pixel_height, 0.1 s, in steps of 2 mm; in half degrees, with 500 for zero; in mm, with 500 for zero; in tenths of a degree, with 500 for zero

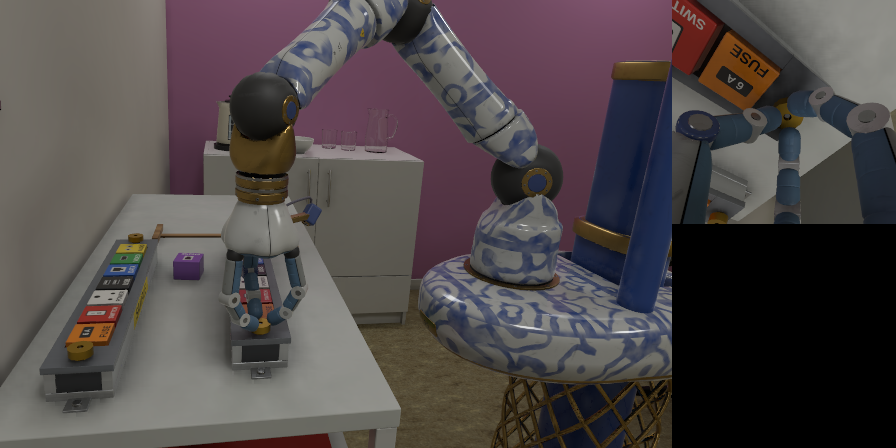R -78 291 582, -1 100 0, 37 1 -93, 13, tips 0 -11 142, 19 1 144, -9 11 143. Base. Camera 1214, 2 28 96, 100 -6 0

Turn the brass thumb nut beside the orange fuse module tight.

R257317460500516500487t500512493i471494483m520483484 B500500500
